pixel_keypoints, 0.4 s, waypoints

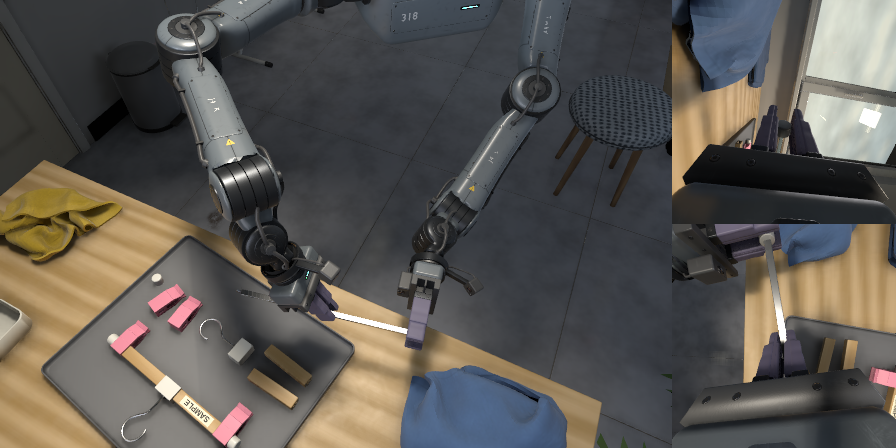R -16 148 823, 46 63 63, -27 77 -57, 9. L 131 189 798, -27 78 -57, -4 -60 -80, 20. Camera 1630, -3 -60 -80

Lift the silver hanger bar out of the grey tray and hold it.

R454568500493609506487645494 L589578500577664510577671490
